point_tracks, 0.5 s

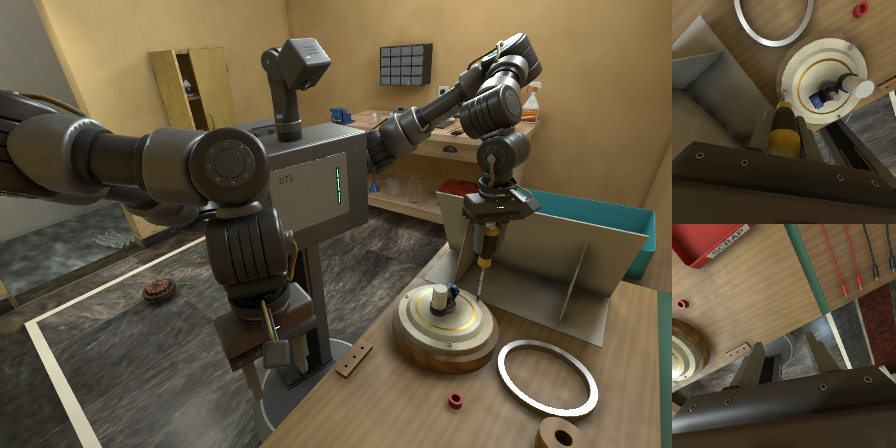R -77 205 441, 7 88 48, -82 32 -47, 56. L 329 49 707, 8 87 48, -100 9 -1, 29. Base. Camera 634, -7 -87 -48
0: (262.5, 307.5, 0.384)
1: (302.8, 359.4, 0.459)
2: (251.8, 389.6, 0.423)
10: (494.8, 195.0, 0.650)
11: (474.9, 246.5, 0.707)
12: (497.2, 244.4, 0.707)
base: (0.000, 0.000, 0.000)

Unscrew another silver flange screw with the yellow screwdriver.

0: (263.1, 308.2, 0.384)
1: (303.2, 360.1, 0.459)
2: (252.3, 390.3, 0.423)
10: (493.9, 196.3, 0.652)
11: (485.7, 249.1, 0.700)
12: (485.0, 244.2, 0.717)
